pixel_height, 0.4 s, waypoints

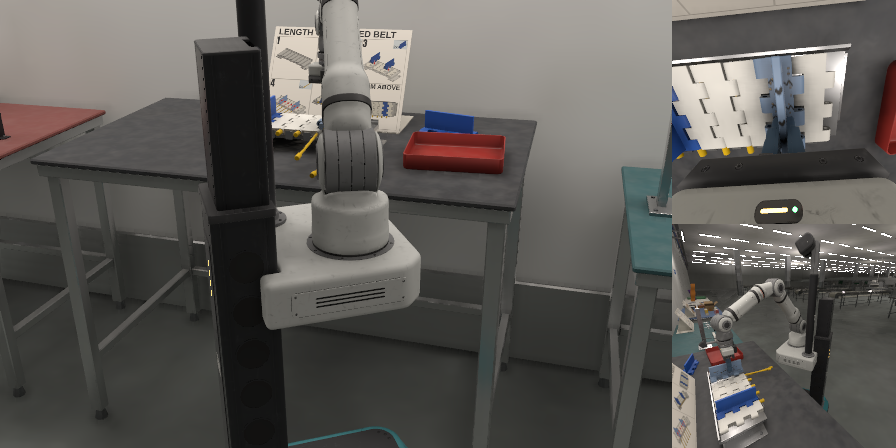R -19 483 1860, 0 100 0, 95 0 -30, 8. Base. Camera 585, -1 40 92, 100 2 0

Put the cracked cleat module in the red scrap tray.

R343099132500500500492 B500500500
